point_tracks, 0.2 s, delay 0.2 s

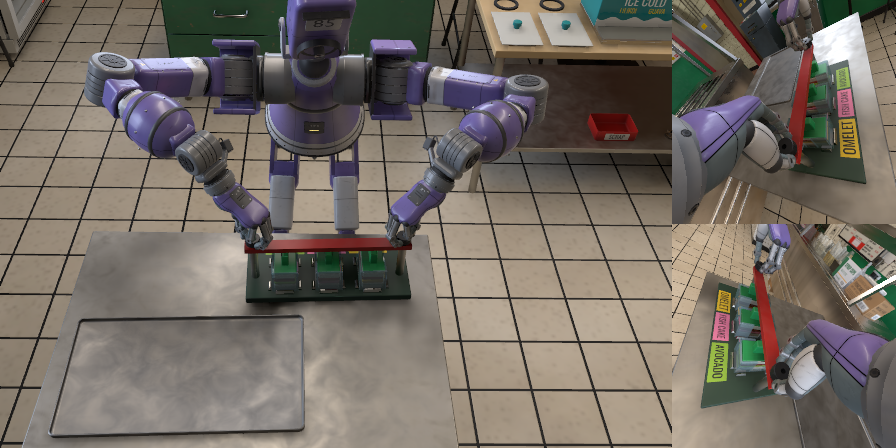R -173 30 1477, -3 71 70, 87 37 -34, 24, tips 15 25 124, 24 63 125, 6 64 125, -10 42 56. L 144 24 1495, -3 71 70, 82 -39 43, 23, tips 15 -26 124, 24 -64 126, 6 -65 125, -10 -42 57. Base. Camera 2019, 3 -71 -70
0: (249.1, 195.1, 1.393)
1: (243.7, 233.5, 1.484)
2: (260.9, 241.4, 1.469)
3: (0.015, 0.025, 0.124)
4: (0.024, 0.063, 0.125)
5: (0.006, 0.064, 0.125)
6: (-0.010, 0.042, 0.056)
10: (408.7, 192.6, 1.410)
11: (410.7, 230.5, 1.504)
12: (394.9, 238.6, 1.486)
13: (0.015, -0.026, 0.124)
14: (0.024, -0.064, 0.126)
15: (0.006, -0.065, 0.125)
16: (-0.010, -0.042, 0.057)
base: (0.000, 0.000, 0.000)

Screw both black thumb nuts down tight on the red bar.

0: (248.5, 194.5, 1.394)
1: (249.9, 232.3, 1.487)
2: (253.7, 241.6, 1.468)
3: (0.017, 0.033, 0.122)
4: (0.022, 0.057, 0.123)
5: (0.006, 0.057, 0.123)
6: (-0.010, 0.042, 0.057)
10: (408.0, 192.0, 1.411)
11: (409.1, 234.6, 1.495)
12: (395.8, 233.6, 1.496)
13: (0.016, -0.039, 0.121)
14: (0.023, -0.057, 0.124)
15: (0.006, -0.061, 0.123)
